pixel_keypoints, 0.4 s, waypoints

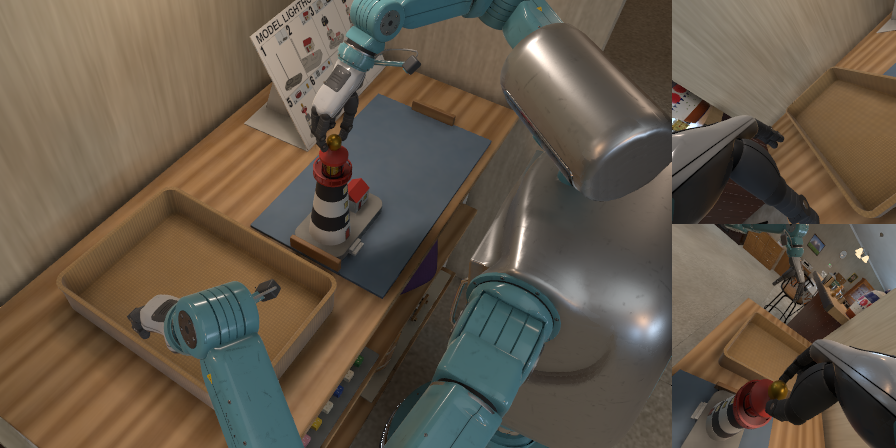R -4 -150 1034, -2 64 76, -73 51 -45, 16, tips 15 26 125, 15 69 126, 6 44 70. L -212 169 796, -4 64 77, 84 43 -32, 96, tips 15 12 123, 21 -106 124, 4 -106 125. Base. Camera 975, 4 -64 -77

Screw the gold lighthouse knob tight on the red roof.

R498290500502368497492378503t482509500i517492500m500500499 L330612500 B500500500
